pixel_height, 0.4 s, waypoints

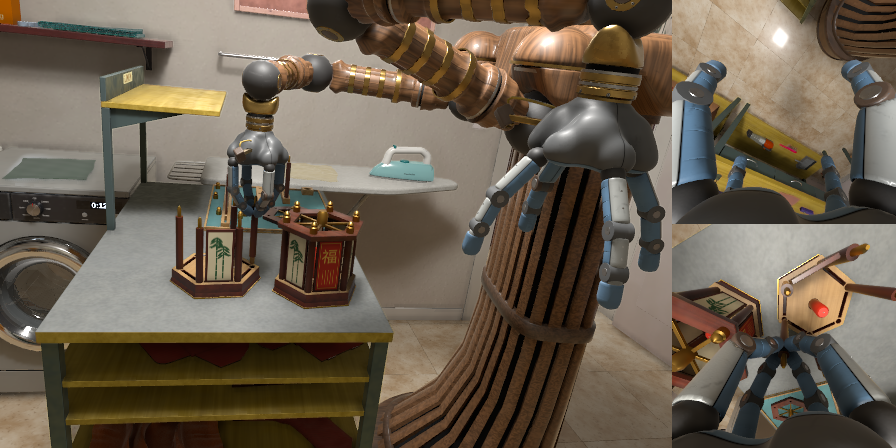R -146 366 1099, 0 100 0, -55 0 84, 9, tips 0 -14 178, 14 0 178, 0 14 178, -14 0 178. L 297 204 569, 0 100 0, -2 0 100, 195, tips 0 110 179, 110 0 179, 0 -110 179, -110 0 179. Base. Camera 544, 3 33 94, 99 -10 0

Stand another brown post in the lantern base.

R255209175500500500491t500522486i468500477m502468477r533502477 L561250340 B500500500
